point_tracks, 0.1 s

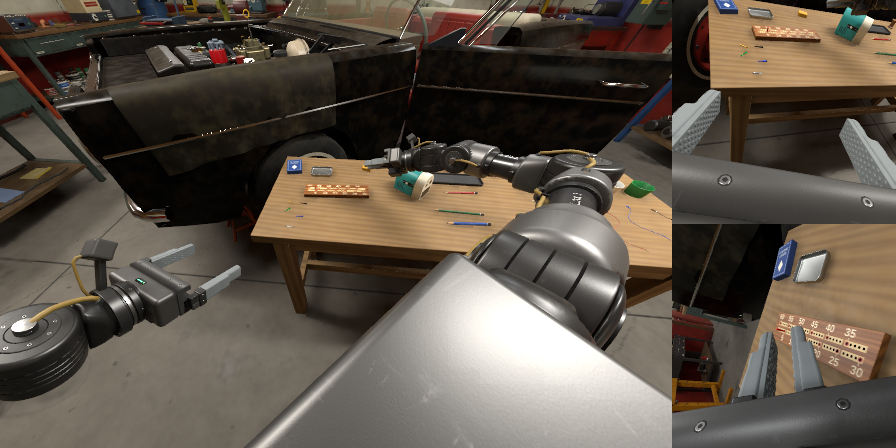R 117 -206 779, -83 -5 56, 55 14 83, 15. L -236 70 418, 41 -31 86, 90 29 -32, 110. Camera 563, 0 -68 -73
0: (403.0, 160.2, 0.712)
1: (366.4, 162.0, 0.765)
2: (370.6, 165.6, 0.793)
10: (132.2, 299.2, 0.316)
11: (234.7, 273.2, 0.397)
12: (184.8, 248.9, 0.440)

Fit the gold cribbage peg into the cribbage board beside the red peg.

0: (395.7, 165.0, 0.731)
1: (360.4, 166.2, 0.783)
2: (364.6, 169.9, 0.811)
10: (132.4, 299.1, 0.316)
11: (234.8, 273.1, 0.397)
12: (184.9, 248.8, 0.440)
